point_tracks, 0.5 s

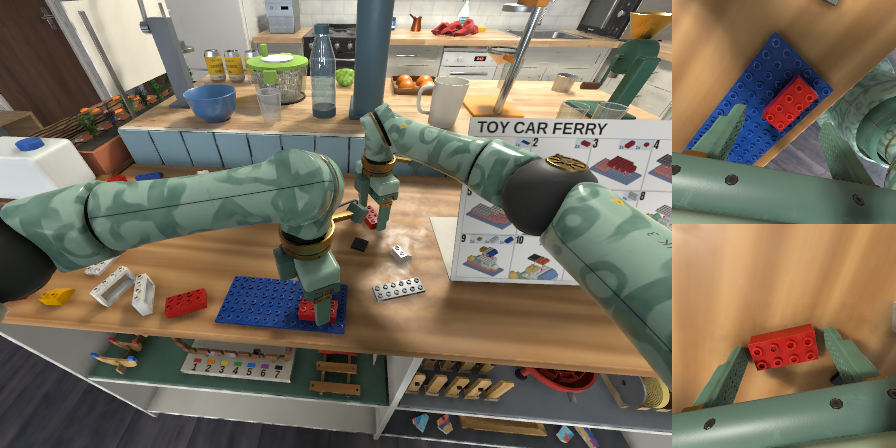R 87 -25 643, 0 74 67, 40 62 -68, 81. L -38 114 430, -1 74 67, 40 62 -67, 77. Base. Head -11 42. Camera 437, 0 -74 -67
0: (376.1, 169.3, 0.563)
1: (361.1, 201.1, 0.678)
2: (381.5, 225.7, 0.609)
10: (306.9, 242.3, 0.349)
11: (322.4, 319.4, 0.397)
12: (301.9, 271.1, 0.463)
base: (0.000, 0.000, 0.000)
head: (-0.184, 0.740)

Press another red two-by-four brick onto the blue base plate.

0: (376.1, 169.2, 0.562)
1: (363.7, 204.0, 0.668)
2: (378.4, 221.8, 0.619)
10: (306.9, 242.7, 0.349)
11: (322.4, 319.8, 0.397)
12: (301.8, 271.4, 0.463)
